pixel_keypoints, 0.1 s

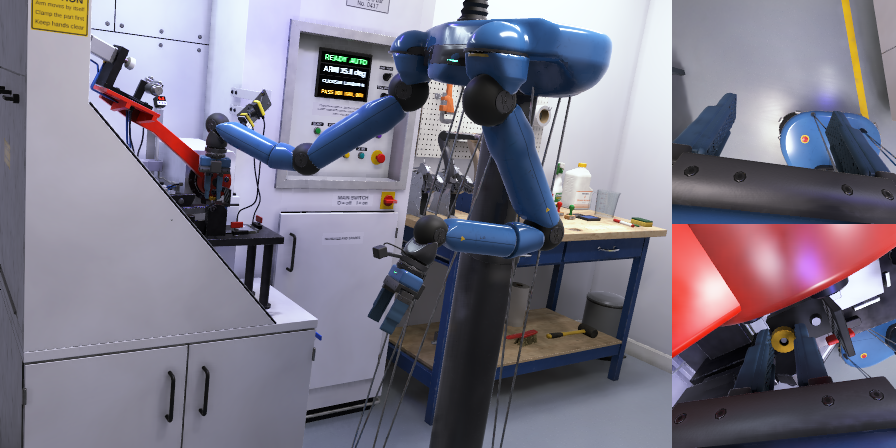R -396 -94 2063, -11 97 21, 95 5 30, 24. L 100 212 1412, -49 87 0, -20 -11 97, 94. Base. Camera 1457, 11 -97 -21

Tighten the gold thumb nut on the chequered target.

R379400500374454502379456498 L570571500 B500500500
